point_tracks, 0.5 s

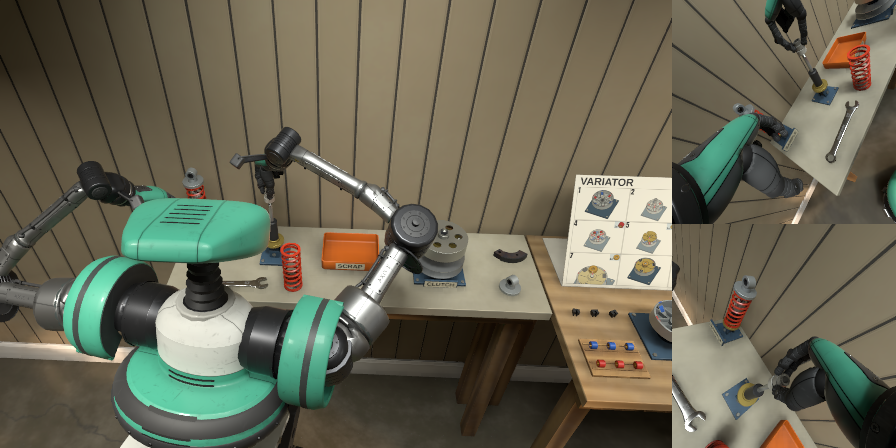R -175 -84 1238, -2 74 67, -42 -61 67, 14, tips 15 31 124, 24 59 126, 6 62 125, -10 43 56, -22 42 51. L -422 6 1175, 0 75 66, -56 55 -62, 70, tips 15 -5 125, 24 -89 125, 6 -90 125, -10 -40 66, -22 -39 59. Base. Camera 1812, 1 -75 -66
0: (263.0, 150.5, 1.158)
1: (268.8, 194.0, 1.227)
2: (264.3, 186.3, 1.250)
3: (0.015, 0.031, 0.124)
4: (0.024, 0.059, 0.126)
5: (0.006, 0.062, 0.125)
6: (-0.010, 0.043, 0.056)
7: (-0.022, 0.042, 0.051)
10: (148.6, 185.7, 1.096)
11: (146.3, 235.7, 1.148)
12: (175.3, 215.3, 1.203)
13: (0.015, -0.005, 0.125)
14: (0.024, -0.089, 0.125)
15: (0.006, -0.090, 0.125)
16: (-0.010, -0.040, 0.066)
17: (-0.022, -0.039, 0.059)
base: (0.000, 0.000, 0.000)

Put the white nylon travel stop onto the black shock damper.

0: (263.3, 152.3, 1.161)
1: (268.0, 194.0, 1.235)
2: (265.4, 189.5, 1.248)
3: (0.016, 0.044, 0.121)
4: (0.023, 0.054, 0.124)
5: (0.006, 0.054, 0.122)
10: (148.6, 185.7, 1.096)
11: (146.3, 235.8, 1.147)
12: (175.4, 215.3, 1.203)
13: (0.015, -0.005, 0.124)
15: (0.006, -0.089, 0.125)
17: (-0.021, -0.039, 0.059)
